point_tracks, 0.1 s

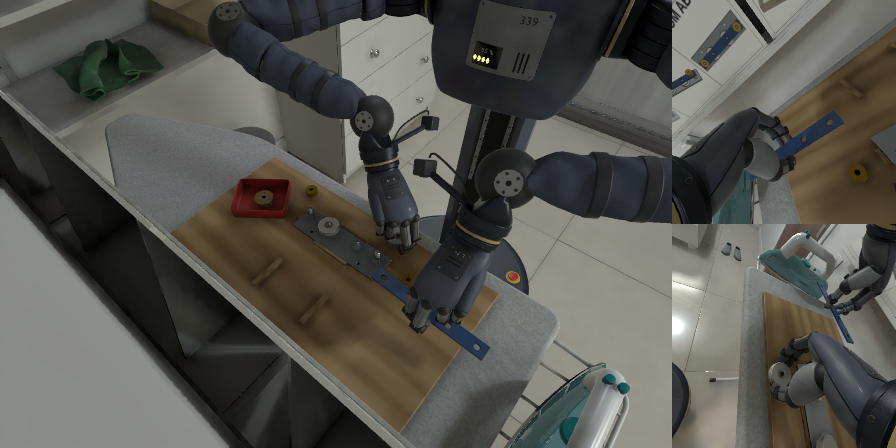R 117 19 784, 5 62 78, 33 73 -60, 33, tips 15 23 124, 24 71 125, 6 72 125, -9 40 59, -21 40 54. L 134 124 615, 5 63 78, 66 -61 45, 20, tips 15 -29 124, 24 -64 125, 6 -65 125, -10 -43 56, -22 -42 51. Base. Camera 1536, -5 -63 -78
0: (402.6, 189.1, 0.691)
1: (392.1, 222.9, 0.800)
2: (403.9, 244.0, 0.768)
3: (0.015, 0.023, 0.124)
4: (0.024, 0.071, 0.125)
5: (0.006, 0.072, 0.125)
6: (-0.009, 0.040, 0.059)
7: (-0.021, 0.040, 0.054)
10: (438.5, 262.5, 0.521)
11: (434.4, 298.5, 0.624)
12: (419.1, 317.7, 0.606)
13: (0.015, -0.029, 0.124)
14: (0.024, -0.064, 0.125)
15: (0.006, -0.065, 0.125)
16: (-0.010, -0.043, 0.056)
17: (-0.022, -0.042, 0.051)
base: (0.000, 0.000, 0.000)

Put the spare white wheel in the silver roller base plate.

0: (403.0, 185.5, 0.684)
1: (393.9, 223.0, 0.789)
2: (402.5, 238.3, 0.766)
3: (0.015, 0.034, 0.122)
4: (0.023, 0.067, 0.125)
5: (0.006, 0.066, 0.124)
6: (-0.009, 0.041, 0.057)
7: (-0.021, 0.041, 0.053)
10: (438.5, 262.3, 0.521)
11: (431.7, 301.7, 0.620)
12: (422.0, 313.9, 0.609)
13: (0.017, -0.037, 0.122)
14: (0.023, -0.062, 0.124)
15: (0.006, -0.061, 0.123)
